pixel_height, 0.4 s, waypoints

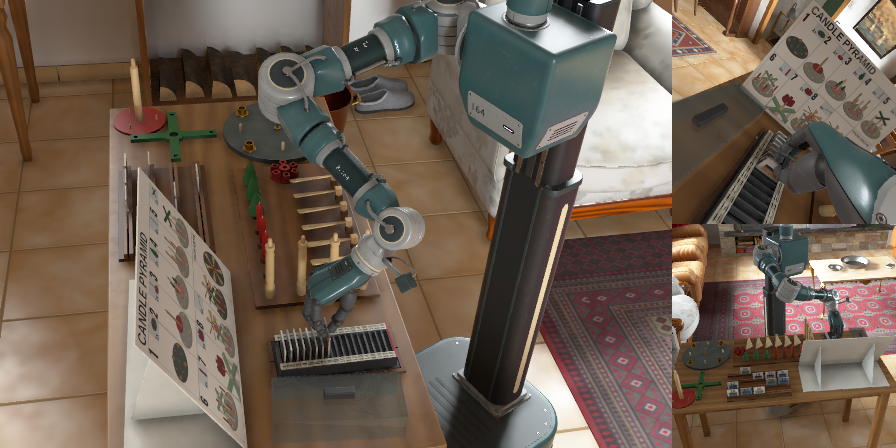R 38 1076 1045, -7 100 -1, -96 -7 -27, 0, tips 15 39 124, 23 54 125, 7 53 125, -10 43 56, -22 42 51. Base. Camera 1155, 3 63 78, 100 -5 0

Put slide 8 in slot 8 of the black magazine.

R326330070500500500500t500507498i499497499m500497499r500500500l500500500 B500500500
